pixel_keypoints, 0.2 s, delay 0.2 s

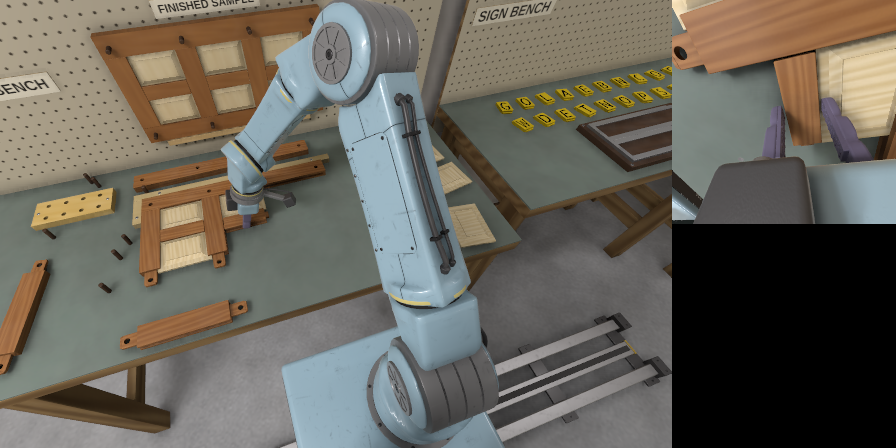R -210 -5 760, -23 64 74, -32 -76 56, 38. Base. Camera 635, 0 -59 -80

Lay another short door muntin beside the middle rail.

R411438498412510495407477501
